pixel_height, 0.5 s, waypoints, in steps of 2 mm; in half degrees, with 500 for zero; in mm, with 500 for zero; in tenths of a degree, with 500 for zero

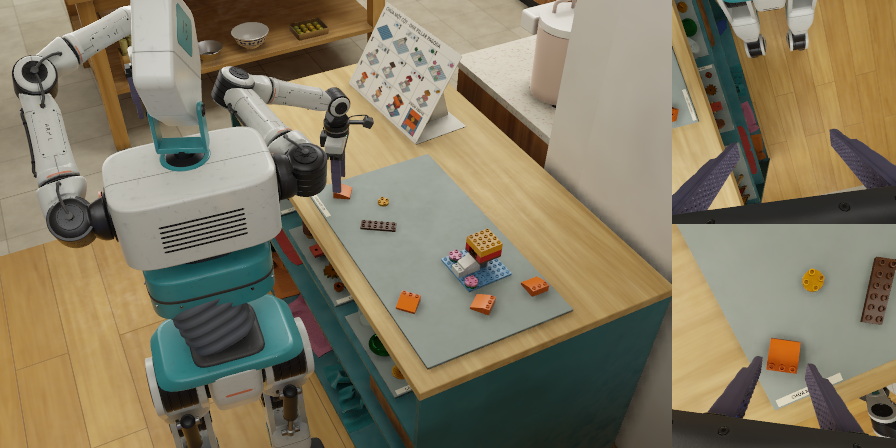R -32 1308 1649, 0 100 0, -16 0 -99, 61. L -441 994 1559, 0 100 0, -95 0 -32, 128. Base. Camera 2165, -2 67 75, 100 3 0

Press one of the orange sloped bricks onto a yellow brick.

R339187414500501500500 L168106586 B501500500
